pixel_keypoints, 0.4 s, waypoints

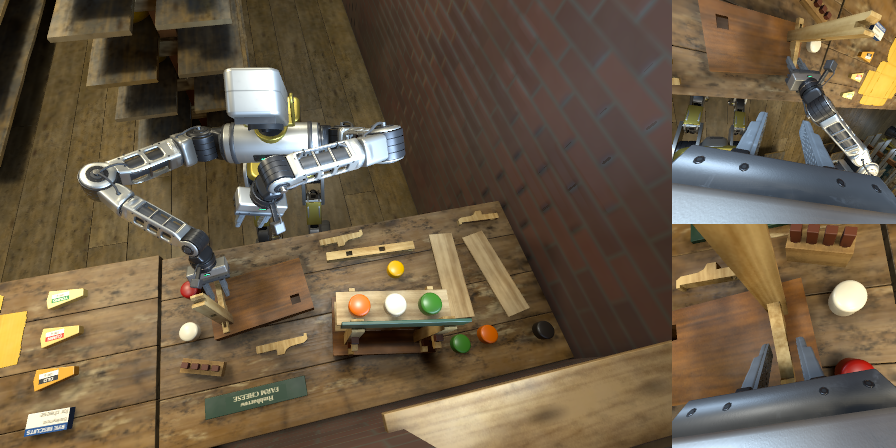R -364 218 1022, 12 80 58, -95 27 -17, 34. L -217 -5 823, -46 46 76, -86 -4 -50, 46. Base. Camera 1119, 4 -43 -90

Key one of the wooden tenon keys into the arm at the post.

R369558495
